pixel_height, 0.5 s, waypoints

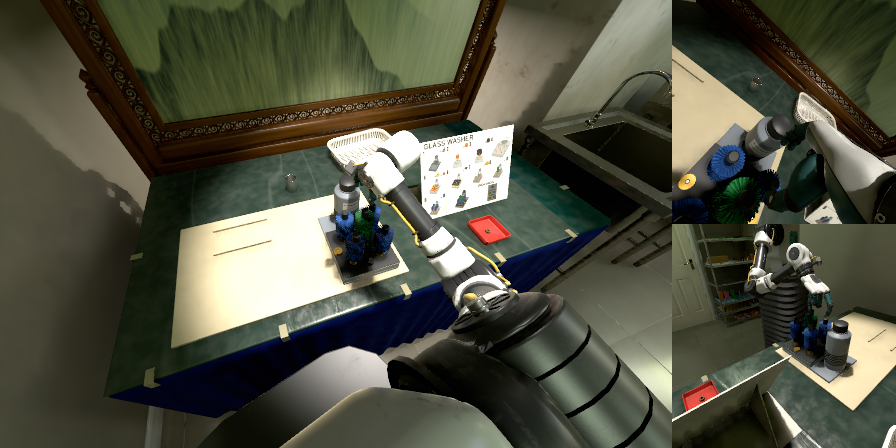R 88 493 547, 2 100 1, -34 0 94, 70, tips 15 4 124, 23 89 126, 6 89 125, -10 41 65, -22 39 58. Base. Head -31 49. Camera 745, 0 76 65, 100 0 0

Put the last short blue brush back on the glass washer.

R394178265499545501501t500499500i500500500m500500500r500499501l501500501 B500500500 E500500
